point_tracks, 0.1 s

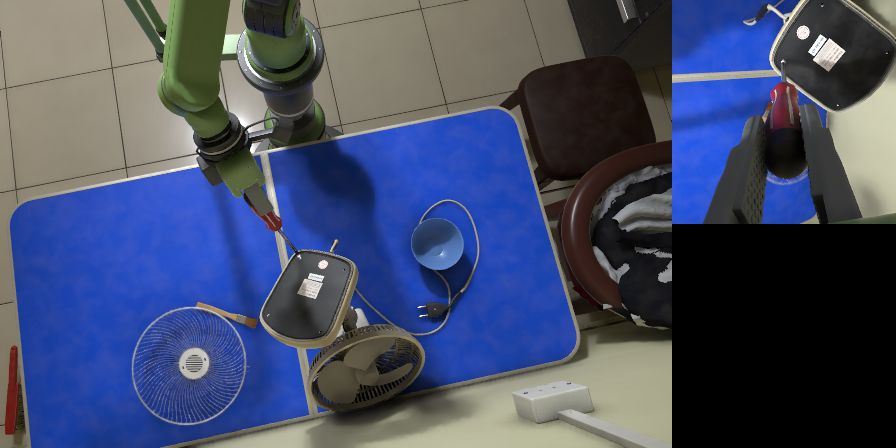R -111 -30 819, 27 56 78, 41 67 -62, 24. Camera 1193, 0 -19 -98
0: (229.1, 151.1, 0.725)
1: (257.7, 194.3, 0.833)
2: (267.3, 212.9, 0.805)

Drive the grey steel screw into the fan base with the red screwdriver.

0: (228.1, 151.8, 0.725)
1: (259.6, 199.6, 0.825)
2: (264.0, 208.1, 0.813)
